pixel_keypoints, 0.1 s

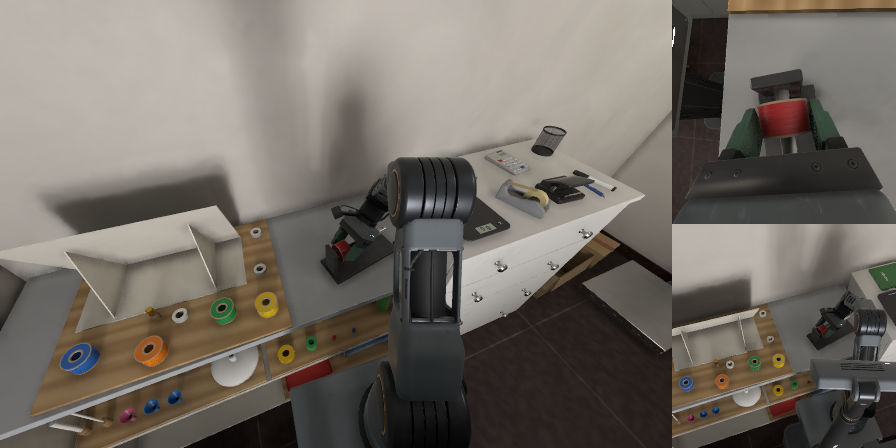R 23 71 742, -55 79 28, -55 -59 59, 58. Base. Camera 658, 0 -71 -71

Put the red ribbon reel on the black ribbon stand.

R528489492511551495497528489 B500500500
